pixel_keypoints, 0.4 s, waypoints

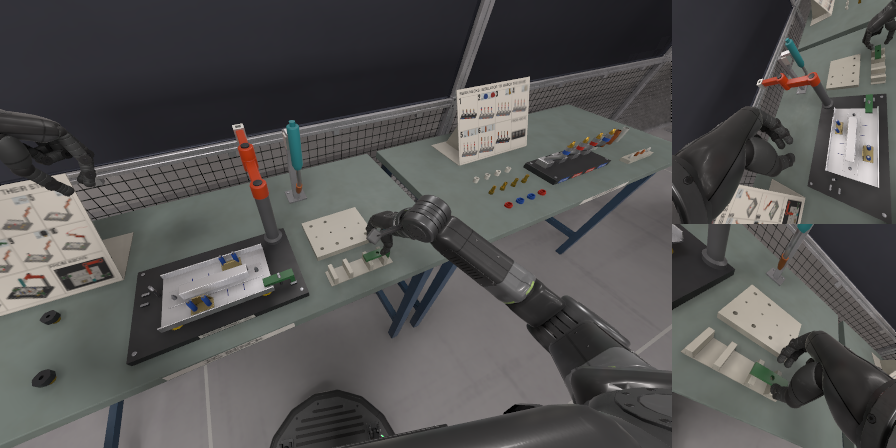R 117 57 673, 0 68 73, -40 -67 62, 34, tips 15 22 124, 23 71 126, 7 71 126, -10 41 66, -21 39 60. L -425 -67 396, 0 68 73, -44 66 -61, 12, tips 15 -33 125, 24 -60 126, 6 -61 125, -10 -40 66, -22 -39 60. Base. Head -9 47. Camera 616, 0 -68 -73

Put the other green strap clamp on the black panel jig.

R545499548545554540534530545t500500501i500499500m500499500r500500500l500500500 L165323500230445504248430496t500500500r500500500l500500499 B500500500
